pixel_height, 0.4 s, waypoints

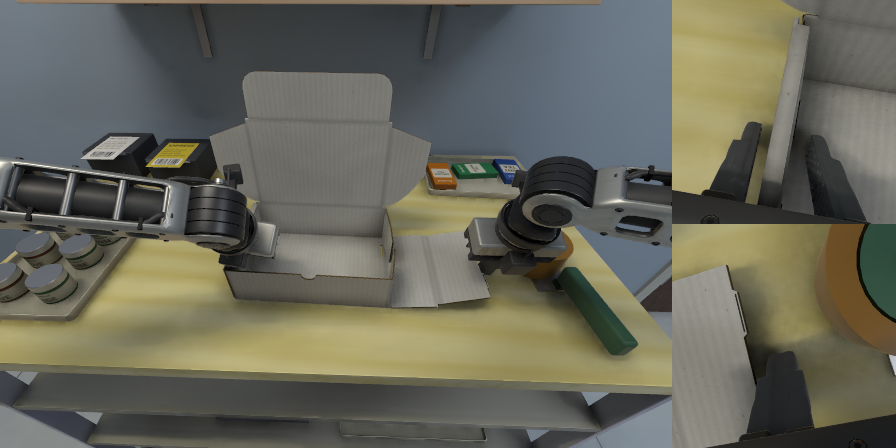R 254 385 331, 7 95 31, 100 -5 -8, 0. L -153 383 376, -9 81 57, 98 16 -7, 36. Base. Head 0 41. Camera 410, 0 66 75, 100 0 0

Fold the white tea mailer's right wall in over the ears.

R474248065500501500501 L250248018501500500500 B500500500
